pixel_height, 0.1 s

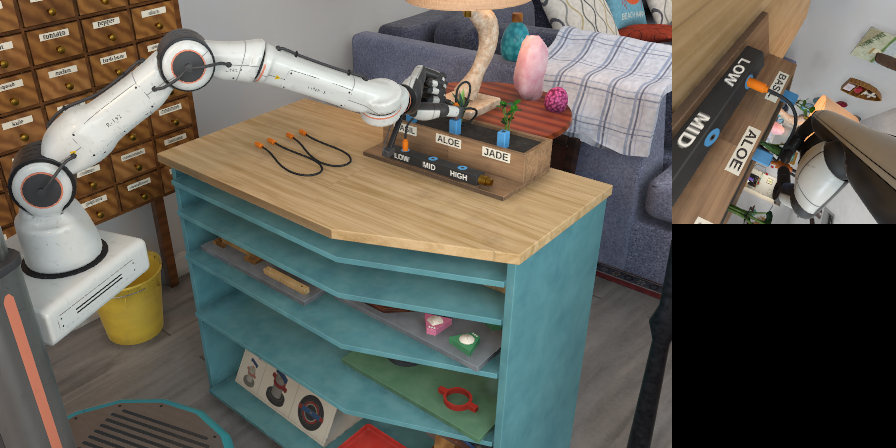R 265 598 1633, 93 28 25, -26 -1 97, 0, tips 23 52 154, 27 78 157, 9 64 89, -14 61 79, -31 59 72. Camera 738, -2 48 88, 100 5 0

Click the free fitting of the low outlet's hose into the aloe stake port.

R458108138500500500501t505528485i505473482m500500499r500500500l501500500
